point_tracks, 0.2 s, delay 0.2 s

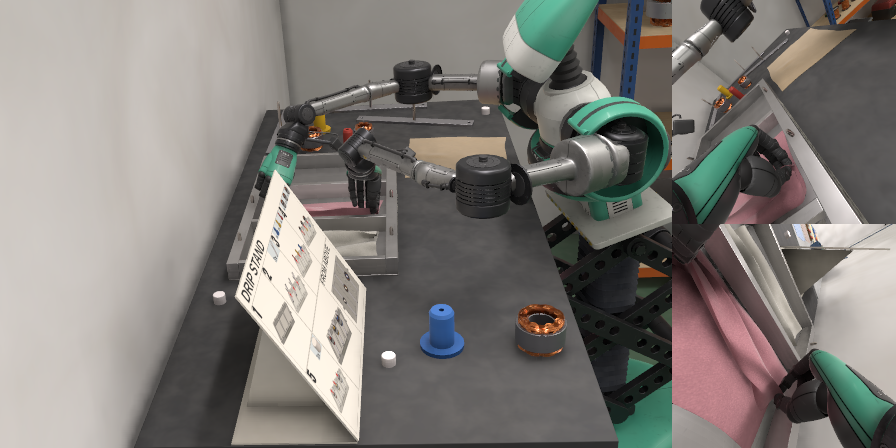R -148 -39 1850, -37 81 46, -6 47 -88, 0, tips 16 40 124, 17 55 125, 7 44 65, -10 42 58, -22 41 53. L 84 -33 1815, 6 88 46, -13 47 -87, 0, tips 15 -46 122, 19 -58 125, 3 -57 125, -13 -53 121, -27 -54 109. Base. Camera 845, -7 -88 -46
0: (288.2, 162.1, 1.795)
1: (271.0, 204.3, 1.859)
2: (269.9, 208.2, 1.841)
3: (0.016, 0.040, 0.124)
4: (0.017, 0.055, 0.125)
5: (0.007, 0.044, 0.065)
6: (-0.010, 0.042, 0.058)
7: (-0.022, 0.041, 0.053)
10: (370.1, 159.4, 1.759)
11: (372.0, 210.4, 1.806)
12: (372.8, 206.4, 1.824)
13: (0.015, -0.046, 0.122)
14: (0.019, -0.058, 0.125)
15: (0.003, -0.057, 0.125)
16: (-0.013, -0.053, 0.121)
17: (-0.027, -0.054, 0.109)
base: (0.000, 0.000, 0.000)

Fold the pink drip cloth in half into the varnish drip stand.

0: (288.1, 154.7, 1.787)
1: (270.8, 197.4, 1.850)
2: (269.6, 201.2, 1.833)
3: (0.016, 0.046, 0.122)
4: (0.017, 0.050, 0.123)
6: (-0.010, 0.043, 0.057)
7: (-0.021, 0.041, 0.053)
10: (369.4, 154.9, 1.759)
11: (371.3, 206.0, 1.806)
12: (372.1, 202.1, 1.823)
13: (0.019, -0.072, 0.108)
14: (0.020, -0.039, 0.117)
15: (0.004, -0.048, 0.121)
16: (-0.013, -0.052, 0.121)
17: (-0.028, -0.055, 0.109)
